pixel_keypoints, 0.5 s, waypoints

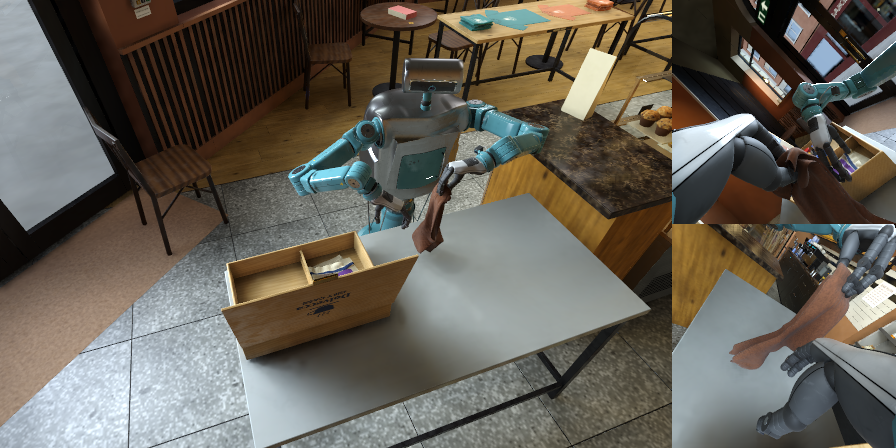R 186 -7 1359, 6 72 70, 97 12 -21, 72, tips 15 4 125, 21 90 125, 4 91 126. L 329 -105 1247, -49 74 46, 80 17 58, 2, tips 13 -34 125, 17 -51 126, 4 -51 126. Base. Camera 1162, -2 -71 -70

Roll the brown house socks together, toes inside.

R555455500541493499565498501t500500500i500500500m500500500 L631388483607437478604435482t504476491i502515493m500507496 B500500500
